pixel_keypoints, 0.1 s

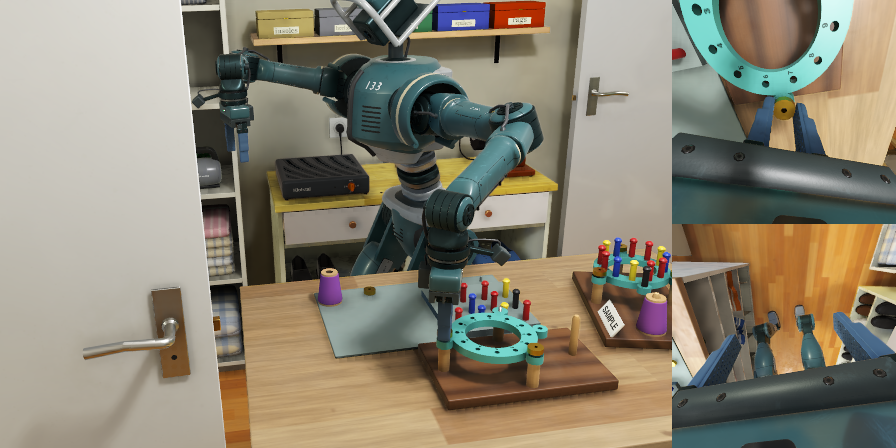R -247 -181 1700, 3 93 36, -40 -32 86, 110. L 182 174 1133, 2 93 36, -23 35 -91, 24. Base. Camera 673, -3 -93 -36

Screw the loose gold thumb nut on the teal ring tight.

R398320500 L609557500604658512610651489
